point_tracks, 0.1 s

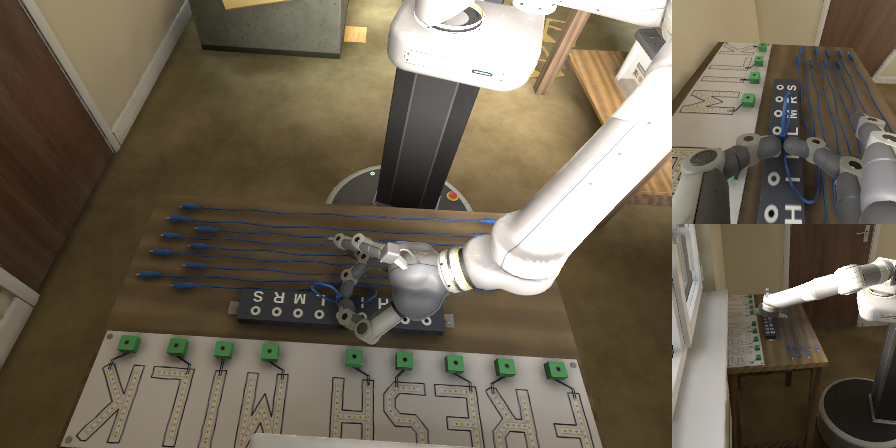R 10 120 622, -81 30 50, 6 -81 59, 2, tips 0 -16 159, 30 93 177, 0 10 161, -30 105 172. Base. Camera 645, 2 -58 -82
0: (409.1, 280.4, 0.563)
1: (341.0, 304.0, 0.616)
2: (341.7, 291.2, 0.629)
3: (0.000, -0.016, 0.159)
4: (0.030, 0.093, 0.177)
5: (0.000, 0.010, 0.161)
6: (-0.030, 0.105, 0.172)
base: (0.000, 0.000, 0.000)

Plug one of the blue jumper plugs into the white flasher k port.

0: (408.3, 280.6, 0.568)
1: (340.8, 303.7, 0.621)
2: (341.4, 292.3, 0.633)
3: (0.000, -0.004, 0.151)
5: (0.000, -0.009, 0.148)
6: (-0.030, 0.107, 0.171)
base: (0.000, 0.000, -0.001)
